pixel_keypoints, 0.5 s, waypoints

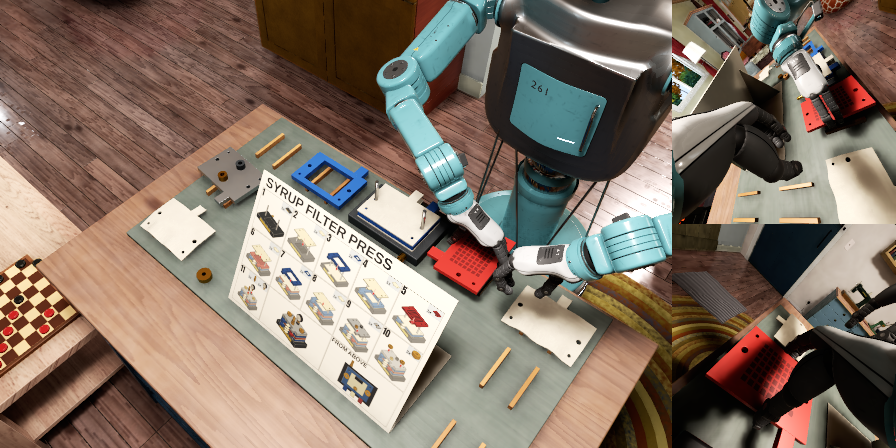R 279 61 1126, 3 61 79, 76 50 -41, 93, tips 15 -11 123, 22 97 125, 4 98 126. L 324 110 973, 3 61 79, 94 25 -23, 34, tips 15 -22 124, 21 -71 125, 4 -72 125. Base. Camera 1012, -3 -61 -79

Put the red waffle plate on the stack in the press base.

R637403460618441470637499457t501535504i499479501m500489500 L704533500705601499670586501t500500500i500500500m500500500 B500500500
